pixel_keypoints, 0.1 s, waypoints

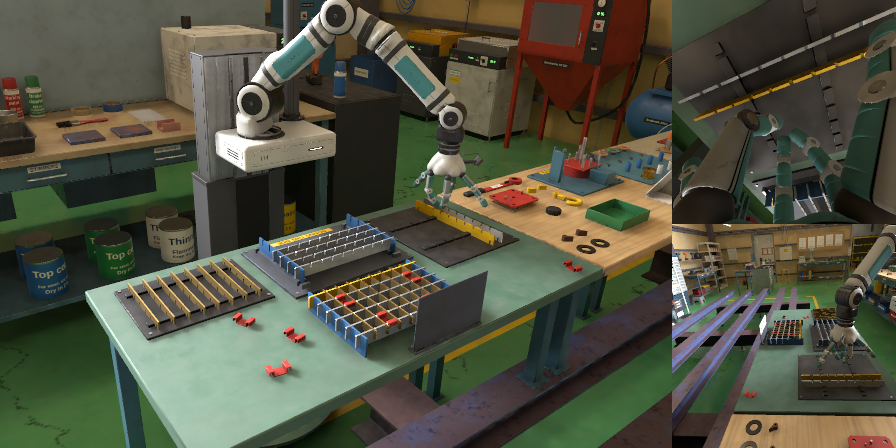R 308 -64 1669, -4 91 41, -63 30 -72, 16, tips 0 -16 146, 113 -36 129, 9 13 147, -9 13 147, -113 -36 129. Base. Camera 703, 3 -91 -41

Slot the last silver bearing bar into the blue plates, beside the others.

R625410520626466520615471520t500499500i500500500m500500500r499500500l500500500 B500500500
